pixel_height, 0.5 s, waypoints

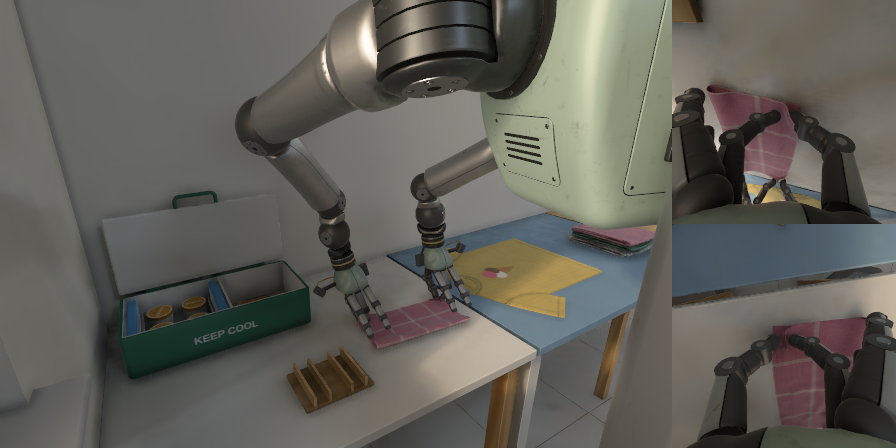R 265 547 920, 12 99 -9, 40 -13 -91, 8, tips 0 -13 145, 23 92 138, 0 13 146, -23 91 138. L 46 549 820, 26 96 -10, -39 20 90, 8, tips 0 14 145, 23 -90 139, 0 -11 146, -23 -91 138. Base. Camera 573, -1 34 94, 100 3 0

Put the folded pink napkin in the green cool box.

R441275084500500500537t500481501i500510492m500517501r500511491 L363301069500500500536t500517500i500488491m500481501r500488491 B500500500
